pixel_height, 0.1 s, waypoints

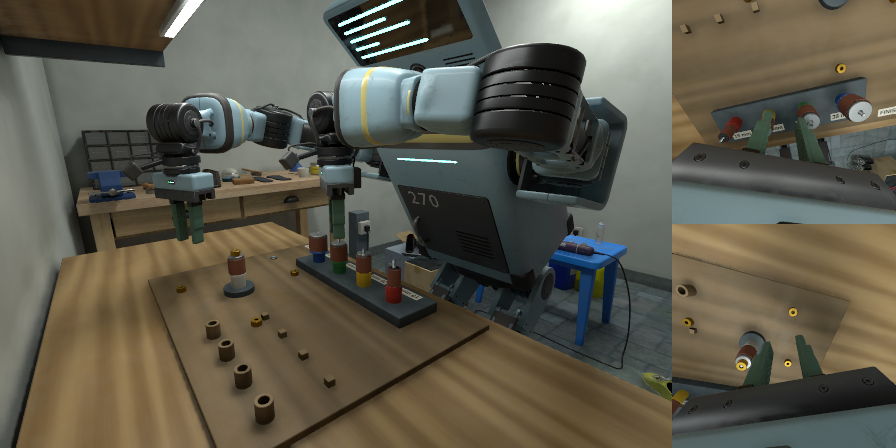R -288 182 635, -1 100 0, -88 -1 47, 32. L -2 172 618, 1 100 0, -15 0 99, 33. Base. Camera 308, -1 25 97, 100 3 0

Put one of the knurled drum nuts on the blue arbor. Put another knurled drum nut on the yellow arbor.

R180238121500489502500 L324229130500489500500 B500500500
